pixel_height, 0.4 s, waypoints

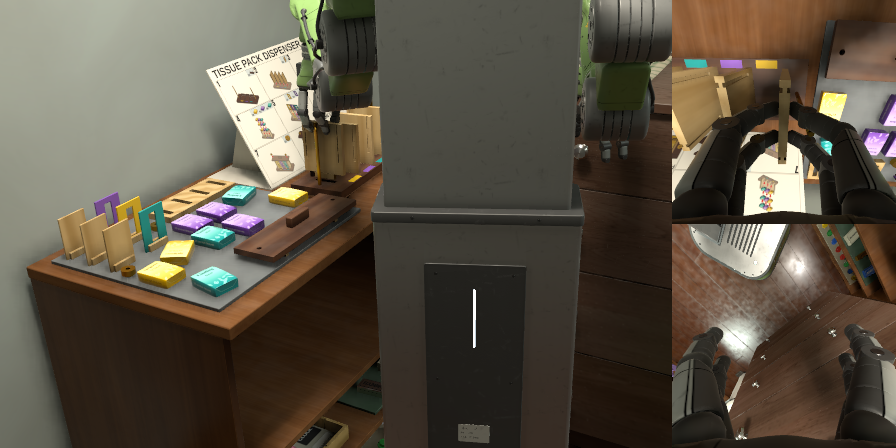R 452 524 1477, 0 100 0, -32 0 95, 126, tips 18 -74 147, 18 74 147, -18 74 147, -18 -74 147. L -66 521 1686, 0 100 0, -51 0 -86, 5, tips 18 10 147, 18 -11 147, -18 -11 146, -18 10 146. Base. Camera 672, -3 41 91, 100 7 0

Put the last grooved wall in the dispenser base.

R589142149 L320126148501497500495t500488495i500518491m500516493r500483492 B500500500
